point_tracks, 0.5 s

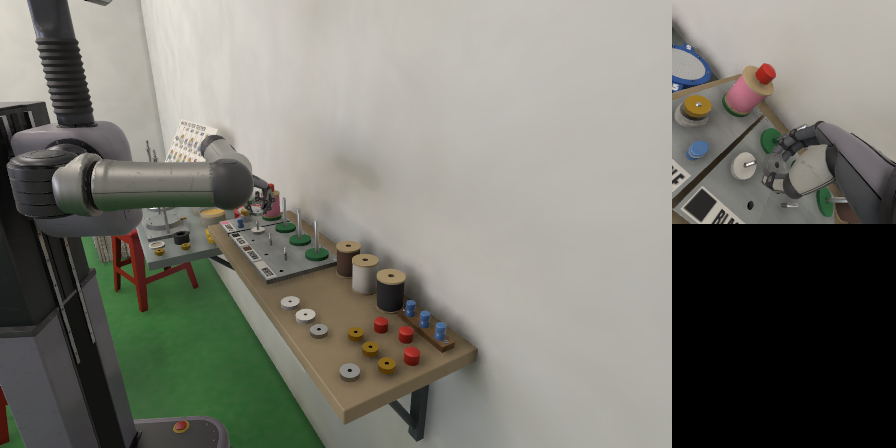R -211 -39 1102, 1 93 37, 88 -18 44, 23, tips 12 20 104, 20 55 105, 5 56 105, -9 36 47. Base. Camera 462, -1 -93 -38
0: (253.5, 165.2, 1.057)
1: (249.3, 210.1, 1.092)
2: (264.7, 207.4, 1.111)
3: (0.012, 0.020, 0.104)
4: (0.020, 0.055, 0.105)
5: (0.005, 0.056, 0.105)
6: (-0.009, 0.036, 0.047)
base: (0.000, 0.000, 0.000)

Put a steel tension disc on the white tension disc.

0: (252.8, 170.5, 1.074)
1: (251.4, 213.9, 1.113)
2: (261.3, 212.0, 1.127)
3: (0.013, 0.030, 0.102)
4: (0.019, 0.050, 0.104)
5: (0.005, 0.050, 0.103)
6: (-0.008, 0.036, 0.047)
